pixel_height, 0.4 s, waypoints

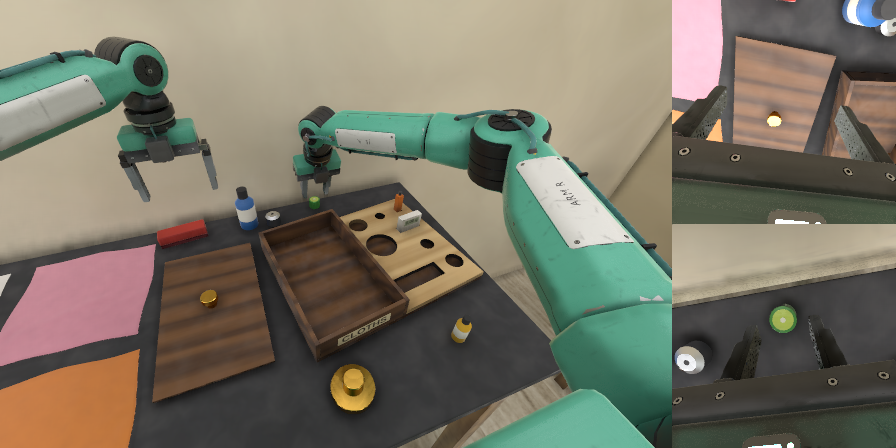R -56 469 690, -10 97 24, 94 1 34, 49. L -294 320 480, 0 100 0, 94 0 35, 110. Base. Head -20 40. Camera 527, 0 65 76, 100 0 0

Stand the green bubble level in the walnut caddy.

R313197027500499501497 L179187207500500500500 B500500500 E500500
